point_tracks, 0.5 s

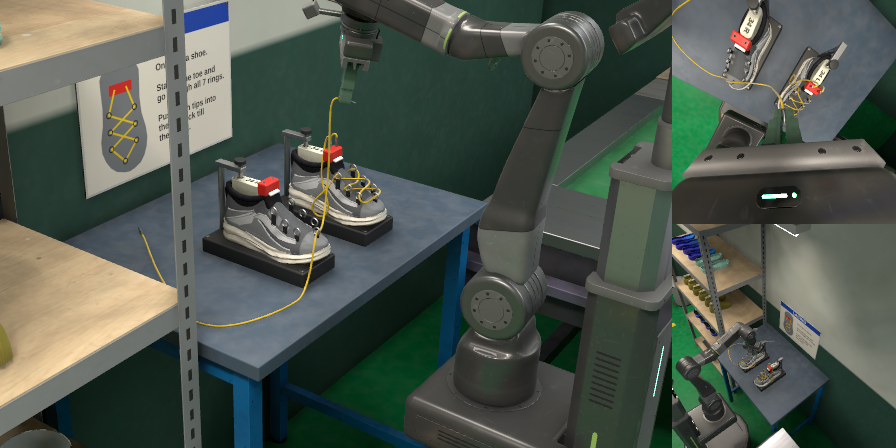R 17 -230 1763, -18 83 53, -2 -54 84, 4. Base. Camera 859, 3 -90 -44
0: (357.2, 30.9, 1.700)
1: (344.7, 96.7, 1.753)
2: (344.3, 90.8, 1.774)
base: (0.000, 0.000, 0.000)

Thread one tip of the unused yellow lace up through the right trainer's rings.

0: (349.2, 115.5, 1.739)
1: (337.0, 177.4, 1.791)
2: (342.2, 173.4, 1.808)
